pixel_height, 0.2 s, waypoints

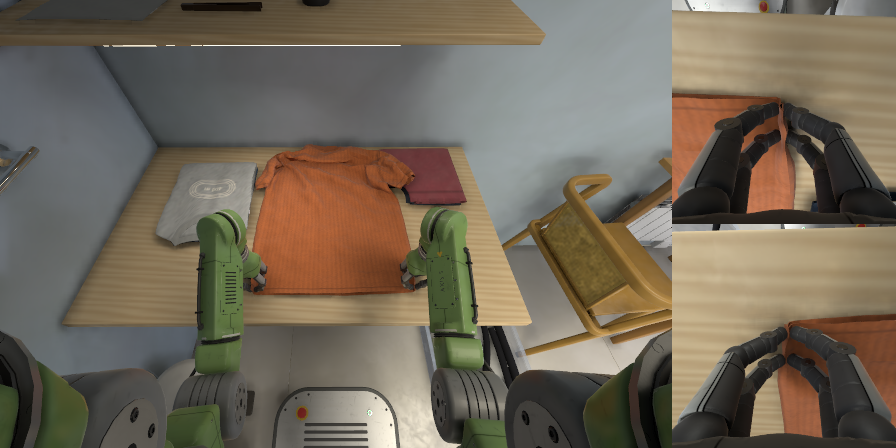R 221 729 331, 0 100 0, -100 0 -1, 1, tips 18 -3 147, 18 14 148, -18 11 148, -18 -6 148. L -231 730 323, 1 100 0, -100 1 0, 0, tips 18 4 147, 18 -12 148, -18 -9 148, -18 7 148. Base. Head 0 54. Camera 747, 0 81 58, 100 0 0

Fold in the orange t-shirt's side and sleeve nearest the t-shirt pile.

R414279016500500500499t500535473i500450461m500450459r500546459 L251282016500500500501t500465473i500551459m500551457r500451457
